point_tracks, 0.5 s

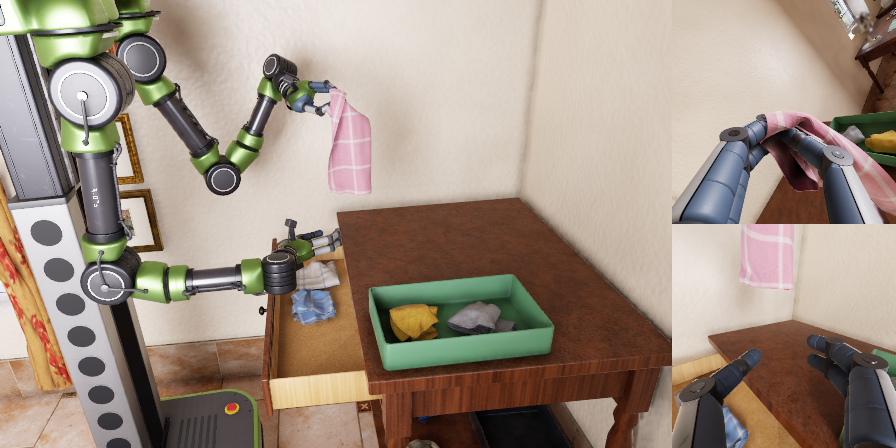R -22 29 1296, 68 -33 66, 72 8 -69, 49, tips 0 -34 145, 12 33 147, -12 33 146. L 2 -317 1290, 82 22 -53, -34 93 -14, 0, tips 0 1 142, 12 -2 146, -12 -5 149. Base. Camera 1542, -5 -90 -43
0: (292.0, 251.3, 1.217)
1: (316.9, 232.9, 1.320)
2: (335.9, 235.5, 1.272)
3: (0.000, -0.034, 0.145)
4: (0.012, 0.033, 0.147)
5: (-0.012, 0.033, 0.146)
10: (299.2, 94.9, 1.353)
11: (334.6, 102.5, 1.289)
12: (337.3, 95.5, 1.292)
13: (0.000, 0.001, 0.142)
14: (0.012, -0.002, 0.146)
15: (-0.012, -0.005, 0.149)
base: (0.000, 0.000, 0.000)

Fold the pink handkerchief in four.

0: (278.5, 248.2, 1.236)
1: (300.8, 226.9, 1.339)
2: (320.8, 232.7, 1.298)
5: (-0.012, 0.032, 0.146)
10: (300.7, 91.6, 1.356)
11: (336.0, 98.5, 1.290)
12: (338.6, 91.4, 1.292)
13: (0.000, -0.024, 0.125)
14: (0.012, 0.022, 0.131)
15: (-0.012, 0.024, 0.131)
